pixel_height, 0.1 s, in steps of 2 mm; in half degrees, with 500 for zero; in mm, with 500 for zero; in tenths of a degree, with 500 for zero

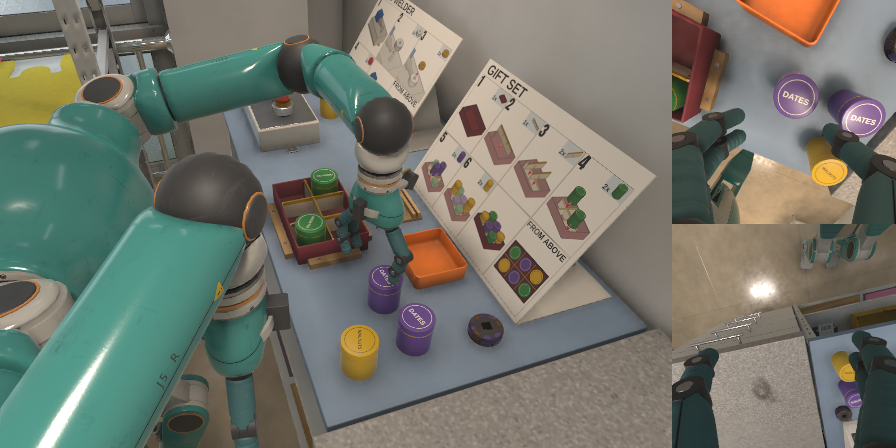R -84 445 265, 0 100 0, -14 0 99, 126, tips 0 -75 146, 12 74 147, -12 74 147. L 57 548 558, -1 100 1, 66 2 -75, 76, tips 0 47 145, 12 -46 147, -12 -46 146. Base. Camera 1517, 0 65 76, 100 0 0

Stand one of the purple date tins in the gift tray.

R248393536500500500500 L392277483500498499501t500500500i500499500m500500500 B500500500
